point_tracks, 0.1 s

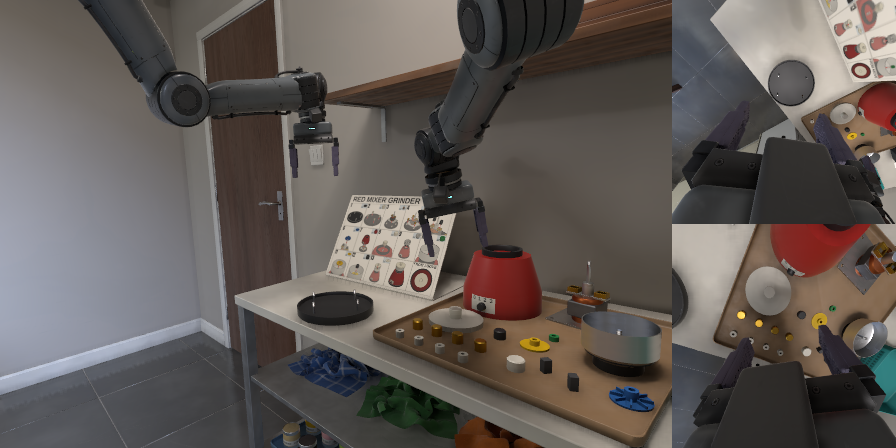R 246 42 804, 26 93 26, 95 -21 -21, 94. L -53 -133 1011, 5 99 14, 100 -4 -5, 94. Base. Camera 365, -5 -99 -14
0: (444.6, 187.3, 0.773)
1: (427.7, 248.8, 0.816)
2: (484.7, 237.8, 0.791)
10: (311.9, 123.4, 0.994)
11: (336.6, 170.3, 1.008)
12: (292.4, 172.3, 1.014)
base: (0.000, 0.000, 0.000)

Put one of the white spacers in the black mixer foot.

0: (427.9, 192.9, 0.779)
1: (408.6, 254.1, 0.815)
2: (465.3, 245.9, 0.794)
